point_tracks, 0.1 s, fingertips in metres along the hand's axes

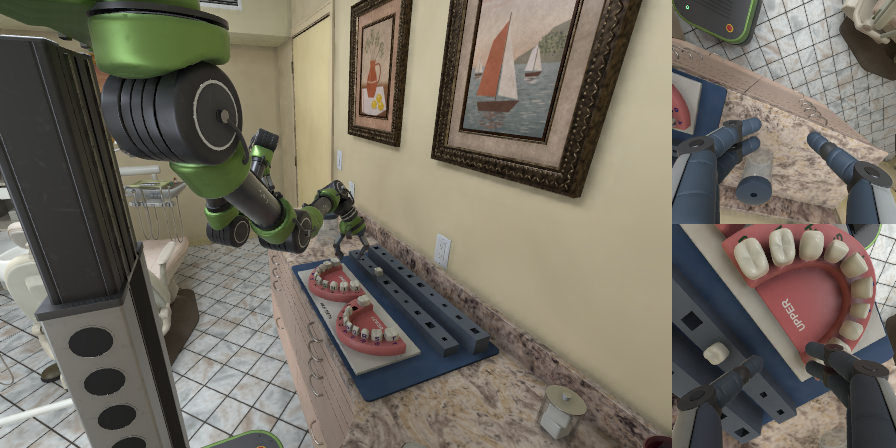R 51 112 1122, -5 91 40, -99 -9 8, 46, tips 0 -32 145, 12 31 146, -12 31 146. L -290 -118 1263, 0 89 47, -65 -35 68, 50, tips 0 34 146, 12 -33 146, -12 -33 146. Base. Camera 634, 1 -93 -37
0: (351.6, 223.7, 1.074)
1: (358.4, 255.4, 1.120)
2: (340.0, 253.6, 1.125)
3 thumb: (0.000, -0.032, 0.145)
4 index: (0.012, 0.031, 0.146)
5 middle: (-0.012, 0.031, 0.146)
10: (259.1, 164.4, 1.207)
11: (258.4, 191.0, 1.287)
12: (266.9, 196.1, 1.239)
13 thumb: (0.000, 0.034, 0.146)
14 index: (0.012, -0.033, 0.146)
15 middle: (-0.012, -0.033, 0.146)
base: (0.000, 0.000, 0.000)

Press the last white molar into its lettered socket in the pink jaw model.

0: (364.1, 224.1, 1.076)
1: (371.0, 254.9, 1.126)
2: (352.7, 255.4, 1.119)
4 index: (0.012, 0.032, 0.146)
10: (259.1, 164.5, 1.207)
11: (258.4, 191.1, 1.286)
12: (266.9, 196.1, 1.239)
13 thumb: (0.000, 0.033, 0.145)
